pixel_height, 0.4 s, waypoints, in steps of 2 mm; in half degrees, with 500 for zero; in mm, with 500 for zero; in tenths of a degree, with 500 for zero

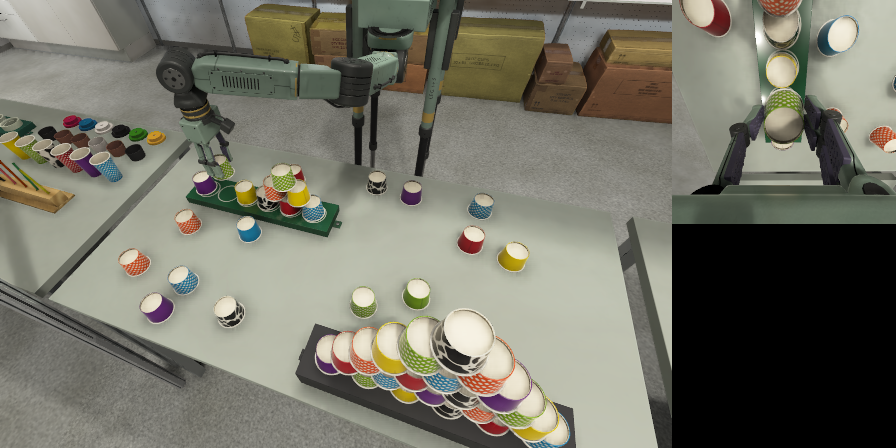R -341 545 651, 1 100 0, -34 0 -94, 51. Base. Camera 1517, -5 78 62, 100 7 0

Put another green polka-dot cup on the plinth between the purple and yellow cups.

R223179451500499500499 B500500500
